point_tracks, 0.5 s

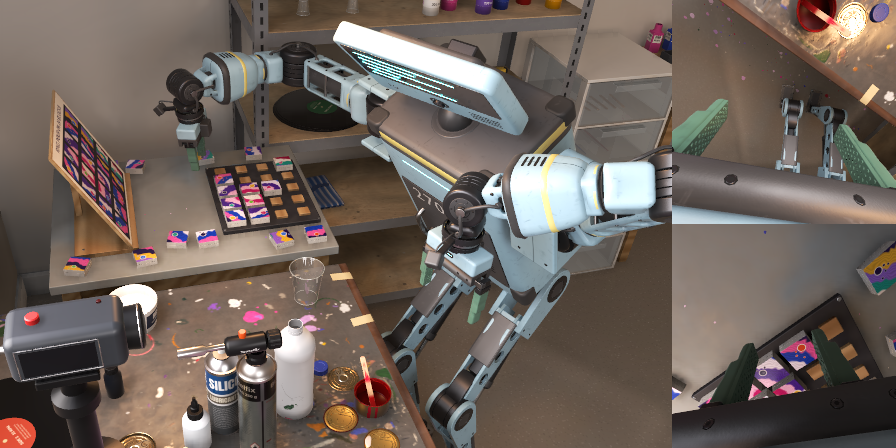R -354 -168 1805, 3 76 65, 10 -64 76, 57. L 201 128 1239, -6 80 59, -60 -50 62, 110. Base. Camera 1026, 5 -81 -58
0: (190.0, 117.5, 1.728)
1: (193.6, 166.3, 1.776)
2: (201.1, 149.2, 1.834)
10: (459.6, 241.9, 1.168)
11: (423.4, 275.2, 1.280)
12: (475.2, 316.8, 1.199)
base: (0.000, 0.000, 0.000)

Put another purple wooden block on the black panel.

0: (190.2, 117.8, 1.727)
1: (193.7, 166.5, 1.776)
2: (201.2, 149.4, 1.834)
10: (459.7, 241.9, 1.168)
11: (423.4, 275.2, 1.280)
12: (475.3, 316.8, 1.199)
base: (0.003, 0.003, 0.159)
